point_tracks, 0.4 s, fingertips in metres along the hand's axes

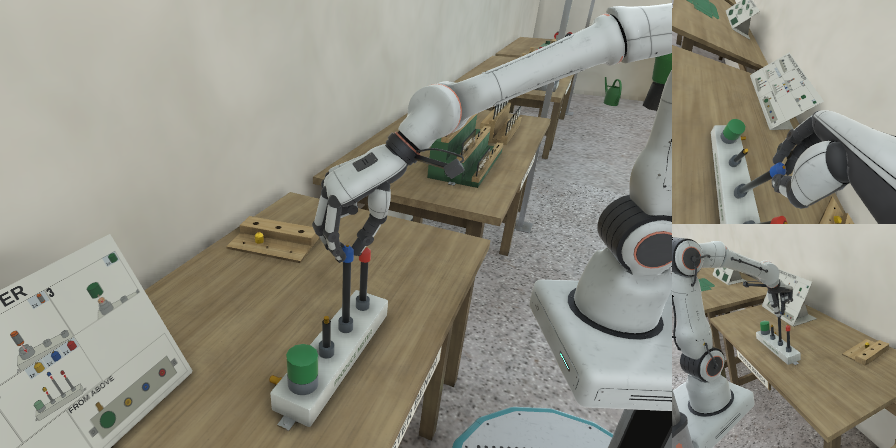R 22 44 892, -11 85 52, -96 5 -28, 11, tips 20 49 176, 34 84 178, 7 79 177, -15 61 80, -31 59 72. Base. Camera 697, 1 -88 -48
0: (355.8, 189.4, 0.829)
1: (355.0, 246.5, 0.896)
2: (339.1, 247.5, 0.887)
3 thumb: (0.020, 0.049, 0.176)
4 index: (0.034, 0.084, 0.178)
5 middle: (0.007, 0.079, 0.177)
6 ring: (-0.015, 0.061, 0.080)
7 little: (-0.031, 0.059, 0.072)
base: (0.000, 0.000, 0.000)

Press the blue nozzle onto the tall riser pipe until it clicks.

0: (354.7, 187.1, 0.827)
1: (351.8, 244.5, 0.893)
2: (341.4, 245.2, 0.887)
3 thumb: (0.025, 0.086, 0.161)
4 index: (0.030, 0.065, 0.171)
5 middle: (0.007, 0.064, 0.169)
7 little: (-0.030, 0.059, 0.073)
